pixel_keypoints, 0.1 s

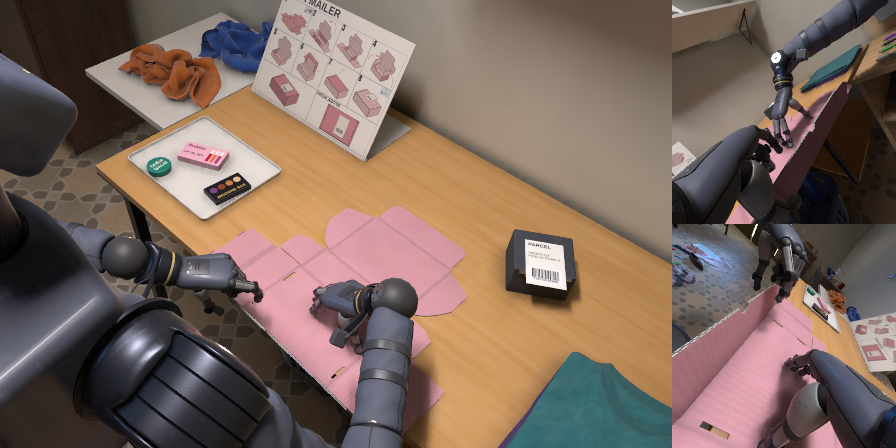R 1 196 1129, -5 66 75, -68 -58 46, 96, tips 15 -13 123, 21 106 124, 4 108 125, -13 107 122, -28 104 102. L -177 149 1098, 39 60 70, -92 33 22, 42, tips 15 -8 118, 15 -85 119, 6 -44 75, -10 -40 66, -21 -39 59. Base. Camera 1752, 4 -68 -73

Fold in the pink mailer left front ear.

R503605506519688506480632504t502511503i500499500m500492502r500500500 L366563508385621510417608506t500499500i500500500m500500500r500500501l500500499 B500500500
